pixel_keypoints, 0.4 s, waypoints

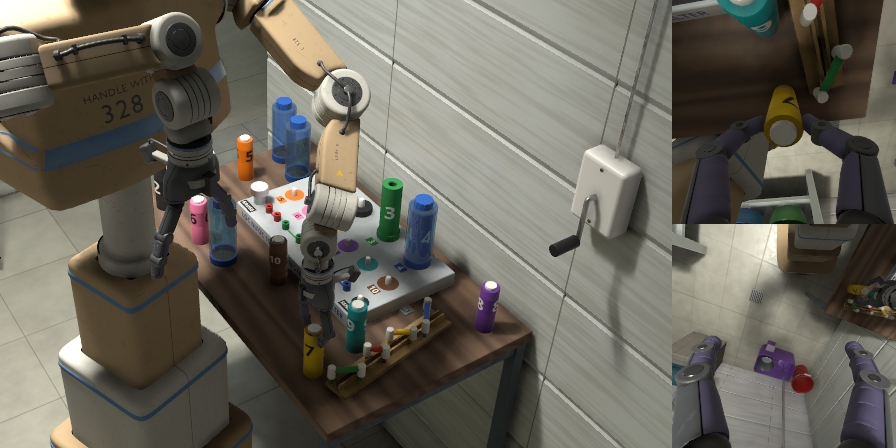R -198 27 1369, -4 79 61, 61 -47 64, 126, tips 0 -74 146, 0 74 147. L -40 210 1864, -4 79 61, 48 55 -68, 32, tips 0 24 145, 0 -24 145. Base. Camera 1410, 4 -79 -61

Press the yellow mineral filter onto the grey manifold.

R357422500323564500395490500 L482545498487625501474610494t500476490i500535484 B500500500
